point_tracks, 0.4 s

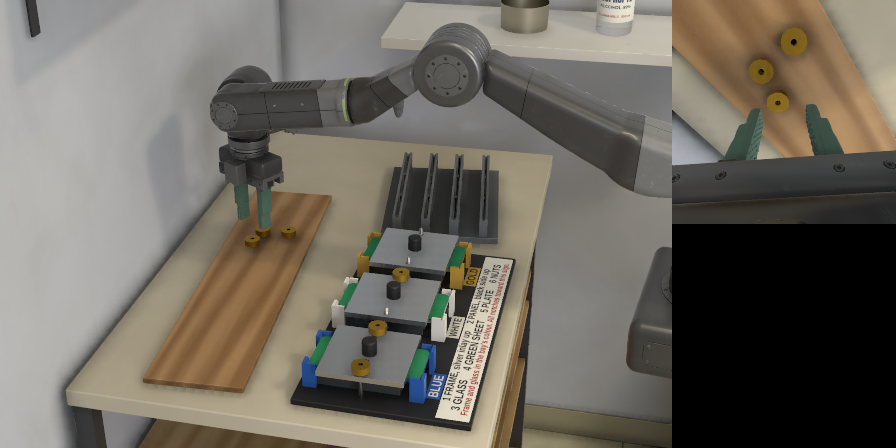R -140 -13 1913, 3 89 46, 72 30 -62, 42. Base. Camera 948, -2 -88 -47
0: (248.8, 150.7, 1.858)
1: (240.8, 209.7, 1.933)
2: (265.5, 220.7, 1.894)
base: (0.000, 0.000, 0.000)

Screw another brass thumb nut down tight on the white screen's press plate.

0: (245.8, 149.6, 1.861)
1: (237.4, 208.4, 1.936)
2: (262.3, 219.4, 1.898)
